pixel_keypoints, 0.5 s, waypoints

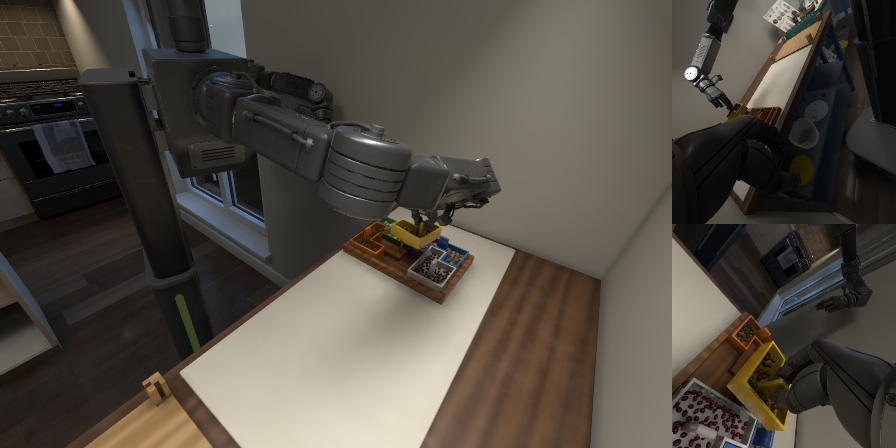R 213 1 729, 17 67 72, -65 -48 59, 3, tips 13 29 104, 20 45 106, 6 45 105, -8 34 51, -16 31 49. L -50 -230 1023, -4 84 55, -22 -54 81, 24, tips 13 -21 104, 20 -57 105, 5 -57 105, -8 -34 55, -17 -32 50. Base. Camera 534, 4 -84 -54

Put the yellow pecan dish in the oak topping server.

R577471515576523522570520514t502519493i498490496m499491496r500500500l501500500 L485345500t500500500i500500500m500500500r500500500l500500500 B500500500
